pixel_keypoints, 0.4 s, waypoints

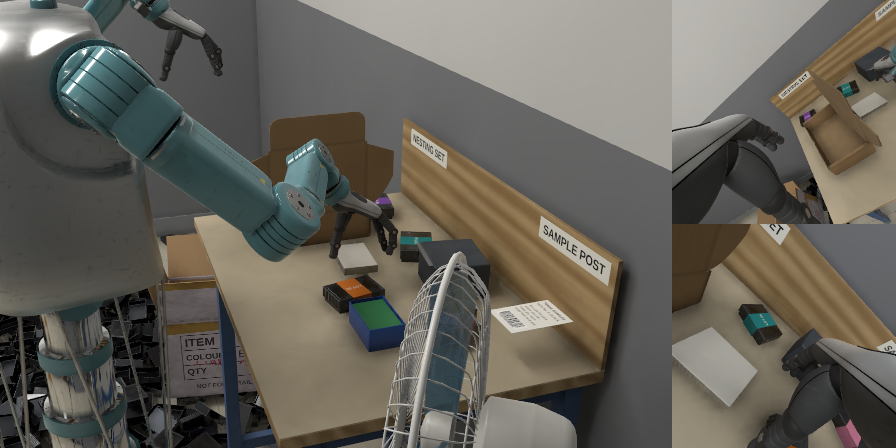R 49 50 1480, 0 92 39, 96 -10 25, 95, tips 15 -9 124, 21 100 126, 4 102 126. L -305 -318 1574, 0 92 40, -89 18 -42, 96, tips 15 12 123, 21 -106 124, 4 -106 125. Base. Camera 713, 0 -92 -40

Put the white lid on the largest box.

R519444554490528554545520552t500500501i500502500m500500500 L351186500328278500381270500 B500500500
